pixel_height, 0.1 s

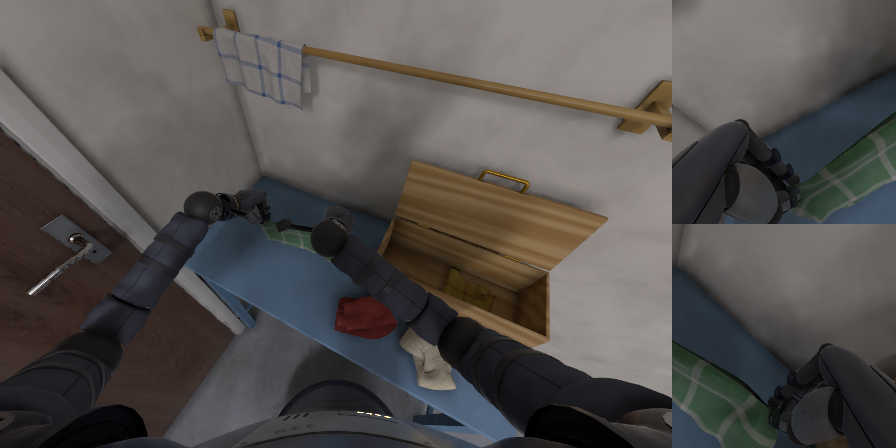R -14 576 421, -4 98 19, 21 -18 96, 0, tips 14 35 125, 22 49 125, 4 51 125, -12 47 122, -27 49 110. L -205 577 475, 14 98 13, -32 17 -93, 0, tips 16 -33 124, 21 -47 124, 4 -44 124, -13 -47 122, -28 -49 109. Base. Head 0 52. Camera 720, 0 79 61, 100 0 0

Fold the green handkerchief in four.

R330231143t503523491i498488495m500494497r500500500l500500500 L265216143t501483495i498510496m501503498r500500500l500500500 B500500500
